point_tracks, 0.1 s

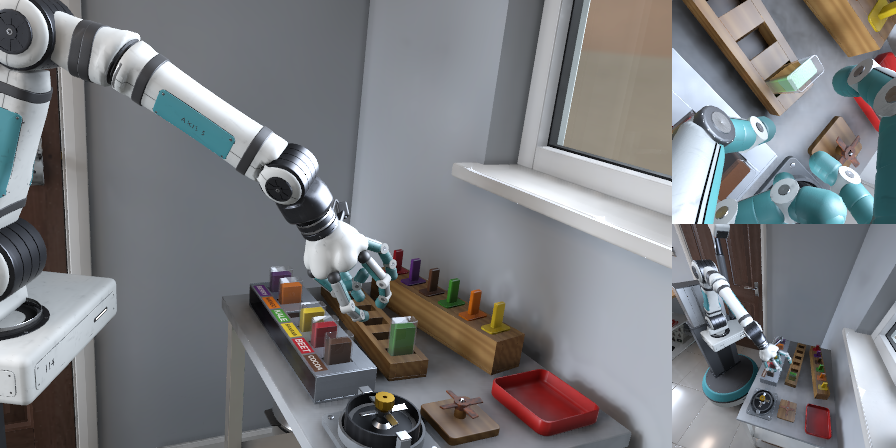R 46 123 1012, 45 77 45, 37 30 -88, 38, tips 0 -24 147, 63 -21 147, 17 23 146, -17 23 147, 20 7 93. Base. Camera 559, 8 -95 -30
0: (329.6, 243.0, 0.958)
1: (356.2, 292.5, 1.038)
2: (371.0, 307.0, 0.987)
3: (0.000, -0.024, 0.147)
4: (0.063, -0.021, 0.147)
5: (0.017, 0.023, 0.146)
6: (-0.017, 0.023, 0.147)
7: (0.020, 0.007, 0.093)
base: (0.000, 0.000, 0.000)

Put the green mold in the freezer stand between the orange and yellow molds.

0: (356.8, 241.3, 0.989)
1: (381.1, 289.8, 1.067)
2: (396.2, 303.8, 1.016)
3: (0.000, -0.025, 0.147)
6: (-0.016, 0.023, 0.146)
7: (0.020, 0.006, 0.094)
